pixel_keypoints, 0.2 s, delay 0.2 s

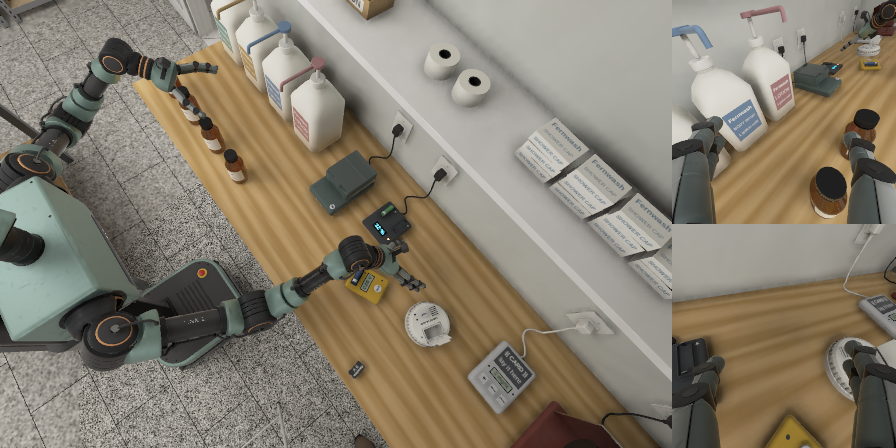R 219 119 972, 73 19 65, 23 83 -50, 126, tips 0 -75 145, 12 74 147, -12 74 147. L -391 -402 990, 87 22 44, -19 97 -12, 126, tips 0 75 145, 12 -74 147, -12 -74 147. Camera 1054, 6 -33 -94

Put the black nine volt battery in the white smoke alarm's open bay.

R555580490579562481583634484t500500500i500500500m500500500 L328276500
